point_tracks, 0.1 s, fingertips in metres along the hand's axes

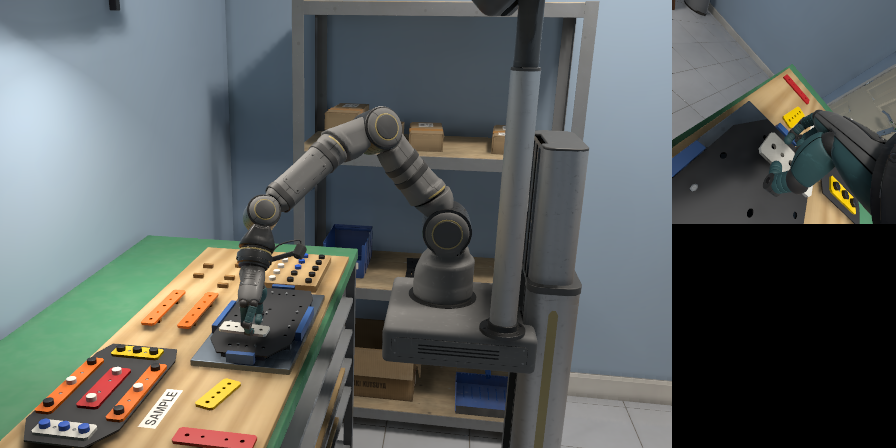R -148 193 1232, -1 95 30, -19 29 -94, 18, tips 14 18 91, 14 59 92, 5 38 53. Base. Camera 608, 1 -96 -30
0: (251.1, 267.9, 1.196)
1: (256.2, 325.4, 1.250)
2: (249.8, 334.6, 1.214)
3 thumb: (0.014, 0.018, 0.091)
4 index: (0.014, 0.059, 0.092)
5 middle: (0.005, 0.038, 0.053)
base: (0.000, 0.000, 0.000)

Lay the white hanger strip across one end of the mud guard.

0: (253.3, 276.2, 1.177)
1: (256.9, 336.0, 1.224)
2: (253.3, 341.9, 1.202)
3 thumb: (0.014, 0.024, 0.089)
4 index: (0.015, 0.051, 0.089)
